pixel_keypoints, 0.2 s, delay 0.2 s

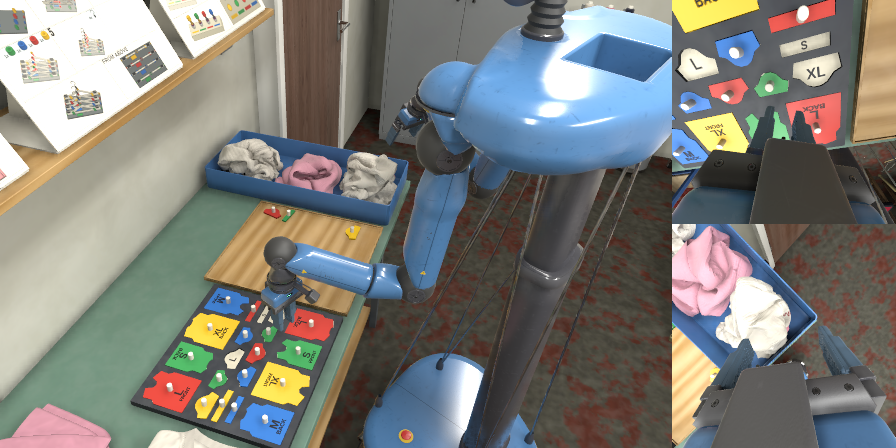R 217 -291 1807, -28 50 82, 80 -36 49, 94. L -131 242 1370, -2 79 61, 67 -44 60, 28. Base. Camera 1105, 2 -79 -62

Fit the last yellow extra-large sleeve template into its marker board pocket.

R578331500551374500577360500 L467546566474589562461602564 B500500500
